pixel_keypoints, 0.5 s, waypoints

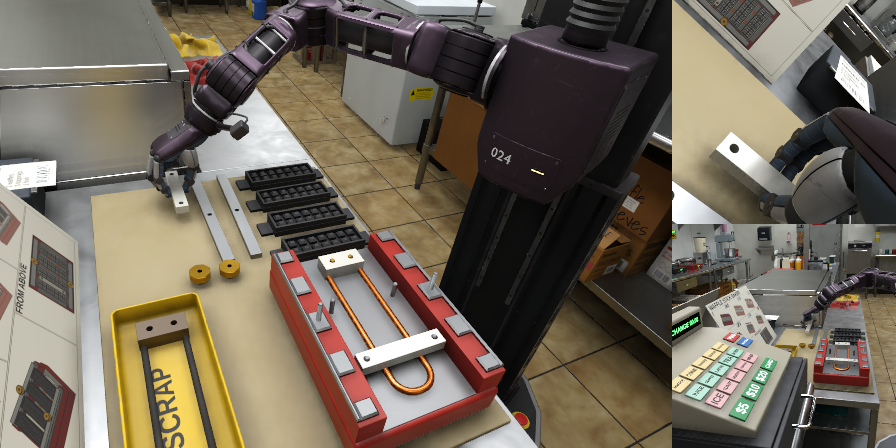R -271 -61 771, -14 80 58, -89 16 -43, 15, tips 13 25 104, 19 53 105, 6 53 105, -8 33 49, -18 33 44. Base. Camera 484, 11 -79 -60

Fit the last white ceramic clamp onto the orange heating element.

R365345426374448430362453432t501517494i499493497m499492497r500501498l500501499 B500500500
